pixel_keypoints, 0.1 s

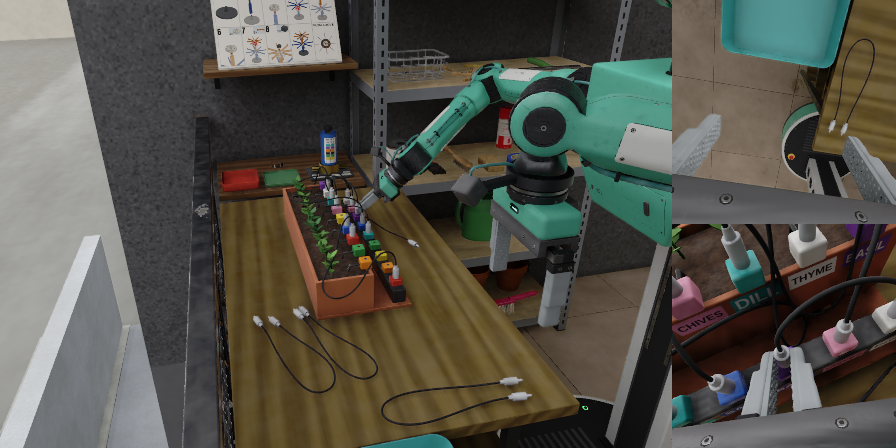R 72 -49 1578, -70 62 35, 5 -45 89, 13. L 224 75 659, 2 89 45, -20 -44 88, 110. Base. Camera 1569, -2 -89 -45

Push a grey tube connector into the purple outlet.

R554443506525486510525482503 L696456500 B500500500
